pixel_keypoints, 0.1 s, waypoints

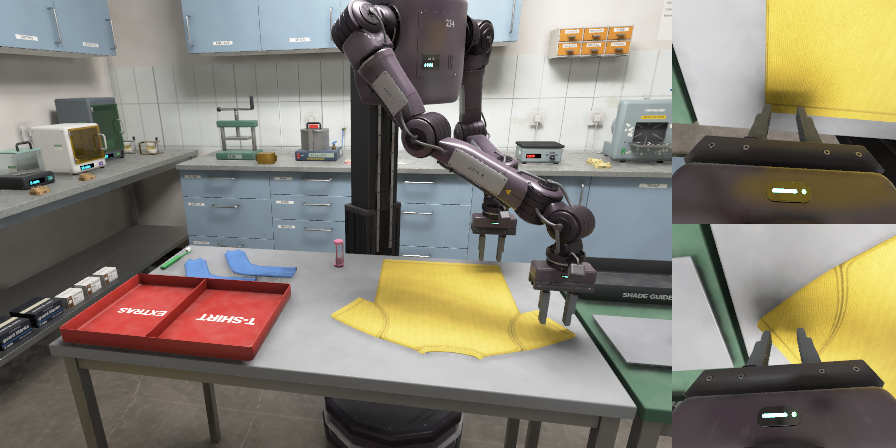R 458 197 877, 2 95 32, -98 -4 17, 36. L 434 91 1179, 2 95 32, -98 -4 17, 36. Base. Camera 509, -2 -95 -32

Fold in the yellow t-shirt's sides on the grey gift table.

R724568504729647504701644504 L656493505642553505662554504 B500500500
